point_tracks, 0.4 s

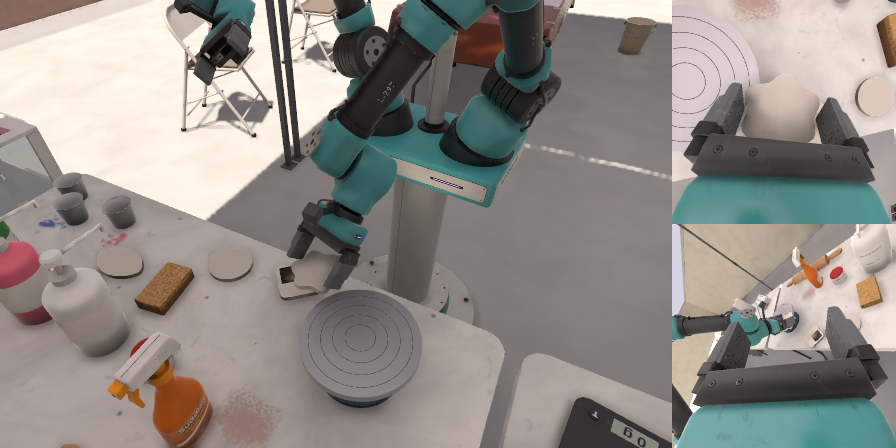R -228 -321 819, -1 79 -61, -77 38 51, 94. L -37 75 736, -47 87 14, -67 -46 58, 91. Camera 683, -3 -75 -67
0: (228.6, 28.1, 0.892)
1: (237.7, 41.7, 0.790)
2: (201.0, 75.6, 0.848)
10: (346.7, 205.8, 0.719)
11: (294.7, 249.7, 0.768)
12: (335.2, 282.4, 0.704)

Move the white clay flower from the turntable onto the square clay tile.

0: (228.6, 28.1, 0.892)
1: (237.8, 41.7, 0.790)
2: (201.0, 75.6, 0.848)
10: (329.5, 208.7, 0.800)
11: (283.9, 245.8, 0.852)
12: (312.4, 275.2, 0.790)
